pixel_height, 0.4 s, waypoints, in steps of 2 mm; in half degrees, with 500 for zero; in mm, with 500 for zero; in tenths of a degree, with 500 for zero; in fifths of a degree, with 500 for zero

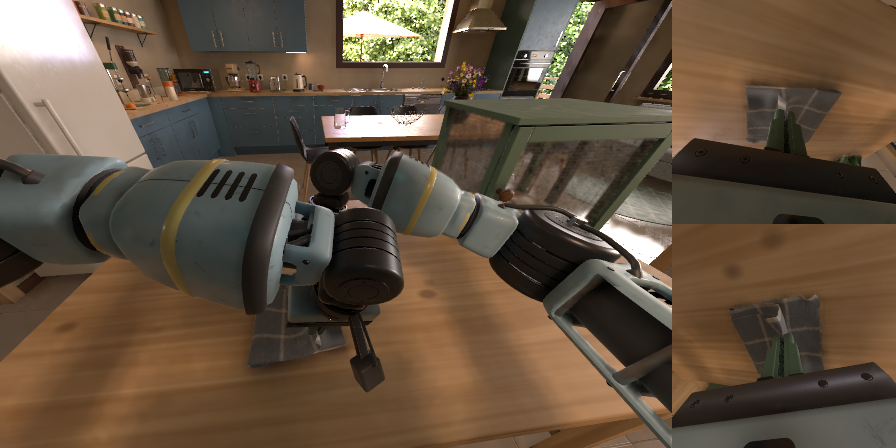R -50 341 324, -24 96 -14, 95 26 16, 3. L -32 341 201, -27 94 22, -96 -24 -17, 3. Base. Head -8 35. Camera 1214, 0 57 82, 100 0 0

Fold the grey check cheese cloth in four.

R317275426498500511497 L323330427499500508498 E500501
